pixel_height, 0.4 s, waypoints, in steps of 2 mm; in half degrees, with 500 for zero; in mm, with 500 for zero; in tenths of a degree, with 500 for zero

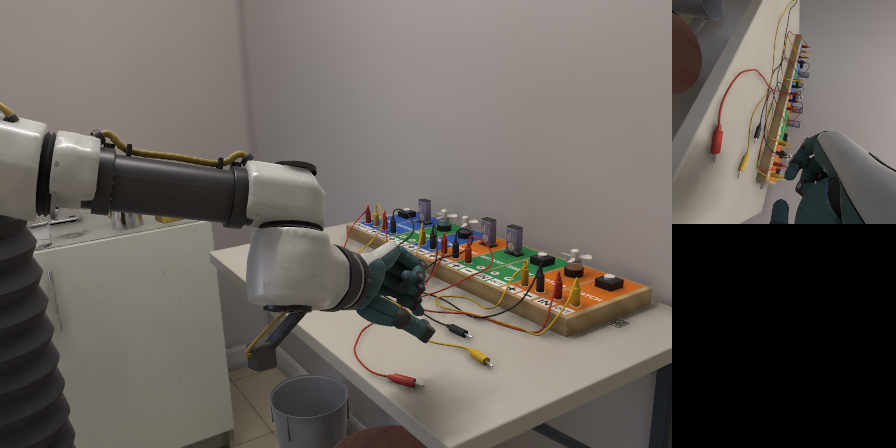R 93 302 630, 82 56 9, -7 -7 100, 12, tips 17 28 106, 17 66 107, 7 43 74, -10 40 66, -22 39 60. Base. Camera 1261, -1 28 96, 100 5 0

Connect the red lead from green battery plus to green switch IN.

R409359447496544531501t500500500i500500500m500500500r500500499l500500500 B500500500
